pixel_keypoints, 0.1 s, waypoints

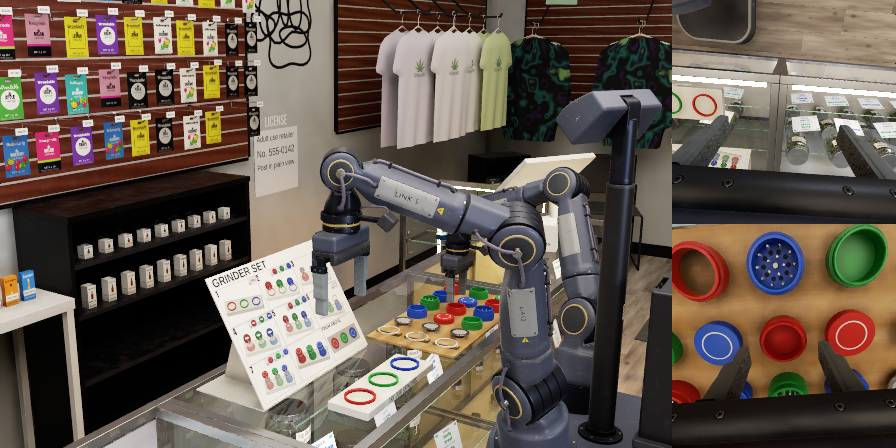R 338 197 2132, 1 97 23, -55 20 -81, 68. L 10 127 1304, 0 97 23, -55 19 -81, 110. Base. Camera 748, 0 -97 -23

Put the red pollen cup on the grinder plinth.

R620543501625598500612611500 L504507500483625500524594500 B500500500
